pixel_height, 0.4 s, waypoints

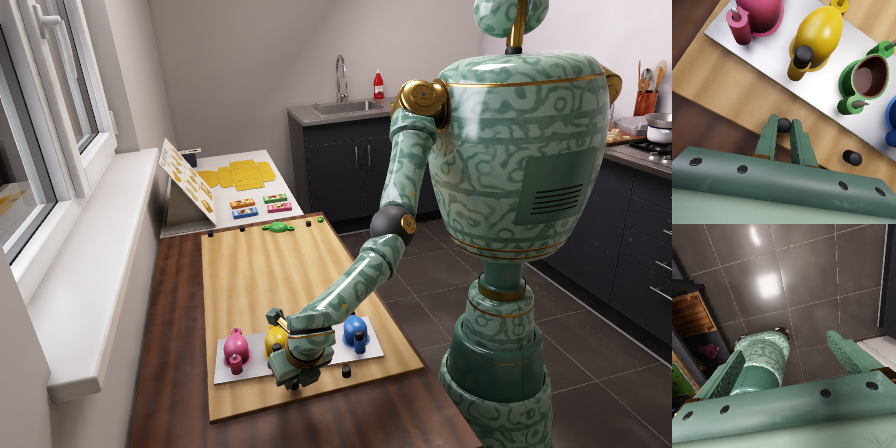R 568 590 1631, 0 100 0, 96 0 27, 110. L -125 655 734, -25 87 42, 86 0 52, 18. Base. Camera 695, -3 40 91, 100 6 0

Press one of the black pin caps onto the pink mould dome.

R503180104 L270349099501493500490 B500500500
